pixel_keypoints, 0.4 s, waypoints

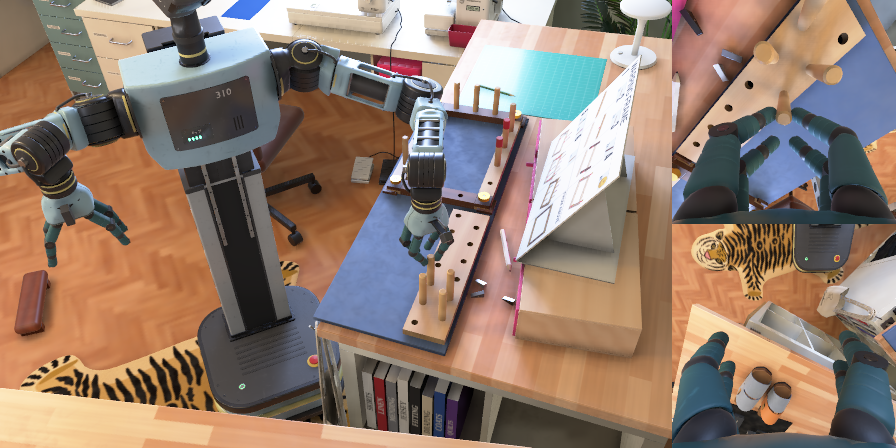R -458 36 1234, 9 72 69, 94 -30 19, 112, tips 19 -66 131, 19 66 131, -19 66 131, -19 -66 131. L 190 59 1404, 9 73 68, -92 32 -22, 12, tips 18 14 131, 19 -15 132, -19 -13 131, -19 14 131. Base. Camera 2049, -9 -72 -69

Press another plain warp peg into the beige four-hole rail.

R229454500216543500288511500t500500500i500500500m500500500r500500500 L589466492585533493594529491t500474484i500540471m500537473r500464475 B500500500
